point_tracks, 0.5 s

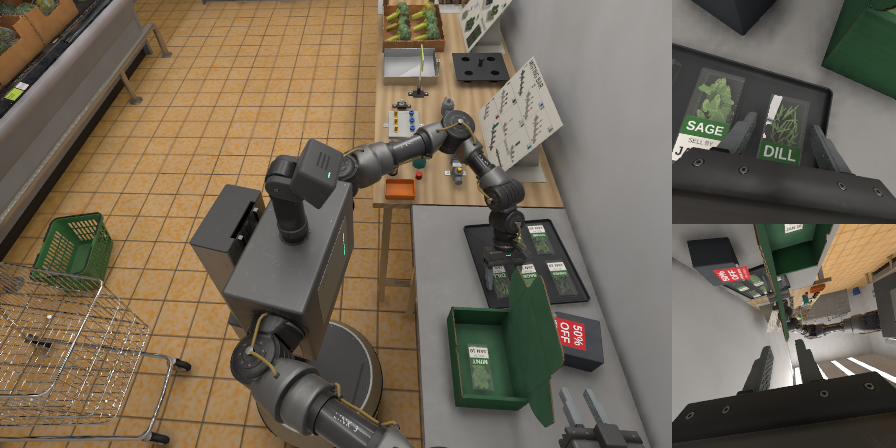R 442 316 720, 9 -53 84, -100 -2 9, 32. L 511 182 1204, 10 94 34, -99 11 -3, 73. Base. Camera 1961, -5 -61 -79
0: (609.4, 464.7, 0.619)
1: (591.4, 396.8, 0.717)
2: (561.6, 395.0, 0.722)
10: (503.9, 246.7, 1.163)
11: (486.9, 284.3, 1.203)
12: (516.8, 280.8, 1.205)
base: (0.000, 0.000, 0.000)

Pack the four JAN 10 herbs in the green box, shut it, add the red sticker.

0: (609.4, 464.8, 0.619)
1: (591.4, 396.8, 0.718)
2: (561.7, 395.1, 0.722)
10: (503.9, 246.6, 1.164)
11: (490.4, 283.8, 1.204)
12: (513.5, 281.1, 1.206)
